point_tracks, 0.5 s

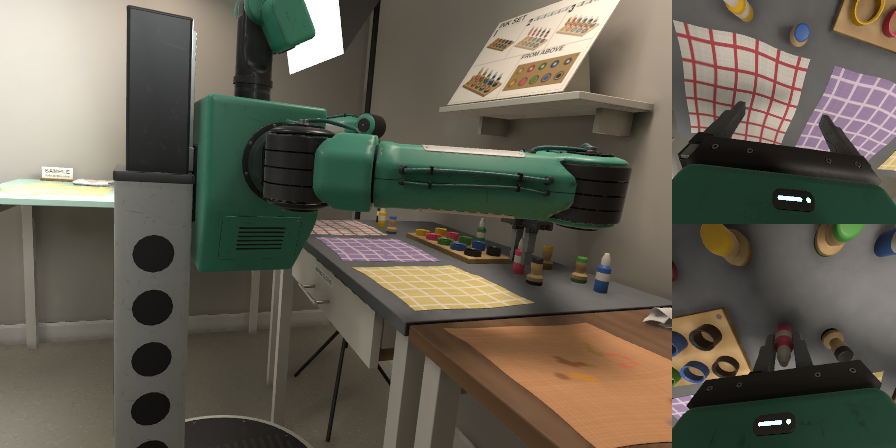R 422 76 982, -9 98 17, 32 19 -93, 24. L 85 -84 1301, -9 98 16, 42 19 -89, 110. Base. Camera 1040, 8 -98 -17
0: (527.6, 204.5, 0.962)
1: (512.3, 253.9, 1.002)
2: (526.3, 258.9, 0.961)
10: (367.0, 155.5, 1.281)
11: (373.7, 198.3, 1.243)
12: (353.4, 192.8, 1.358)
base: (0.000, 0.000, 0.000)

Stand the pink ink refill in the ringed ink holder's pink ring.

0: (526.6, 188.5, 0.967)
1: (511.8, 238.4, 1.007)
2: (524.8, 242.5, 0.968)
10: (367.0, 155.5, 1.281)
11: (373.7, 198.3, 1.243)
12: (353.4, 192.8, 1.359)
